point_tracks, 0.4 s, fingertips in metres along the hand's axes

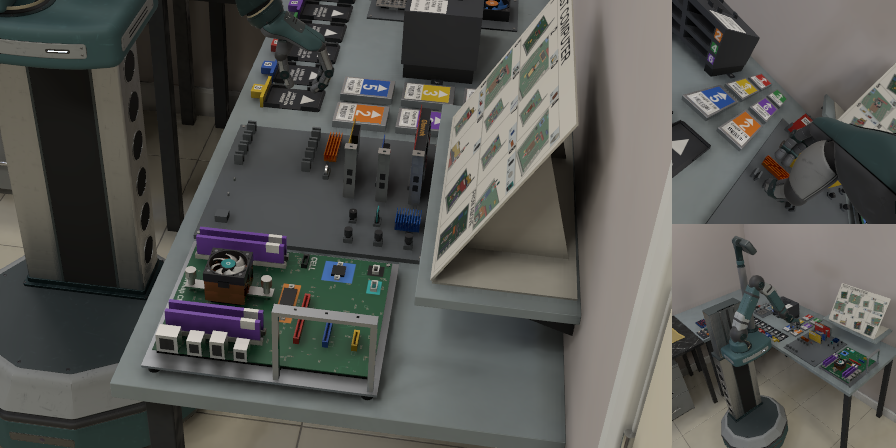R -58 -249 1868, -2 80 60, 99 10 -10, 30, tips 15 24 124, 24 69 125, 6 69 125. Base. Camera 1040, 2 -80 -60
0: (301.9, 18.7, 1.796)
1: (287.8, 79.9, 1.871)
2: (315.8, 82.4, 1.866)
3 thumb: (0.015, 0.024, 0.124)
4 index: (0.024, 0.069, 0.125)
5 middle: (0.006, 0.069, 0.125)
base: (0.000, 0.000, 0.000)

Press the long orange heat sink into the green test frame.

0: (324.2, 47.6, 1.811)
1: (309.4, 107.5, 1.884)
2: (337.1, 110.1, 1.879)
3 thumb: (0.016, 0.024, 0.124)
4 index: (0.024, 0.070, 0.125)
base: (0.000, 0.000, -0.001)
